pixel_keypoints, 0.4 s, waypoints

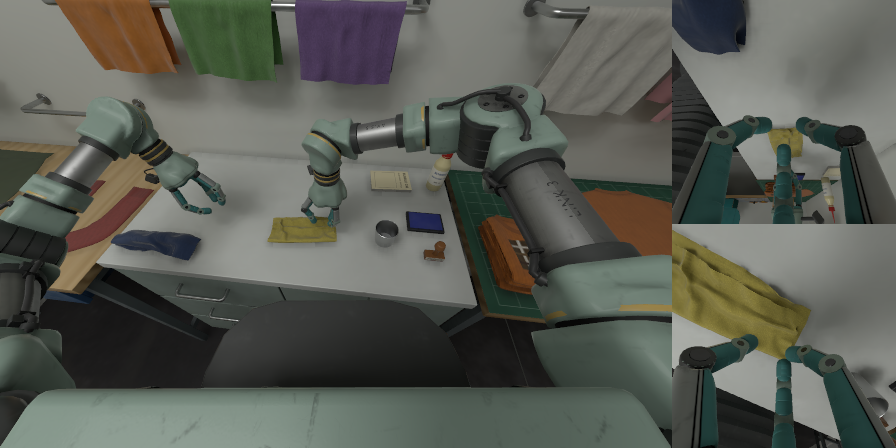R -20 -12 632, 0 62 78, 100 2 -1, 25, tips 0 -41 146, 9 5 147, -8 5 147. L -334 -59 610, 38 60 71, -37 -60 71, 32, tips 0 24 147, 21 -12 147, -21 -12 147. Base. Head 0 52. Camera 973, 0 -62 -79

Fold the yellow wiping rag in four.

R490464574484506563499505565t500500500i500500500m500500501 L339416500377458504377475495t500500500i500501500m500501500 B500500500
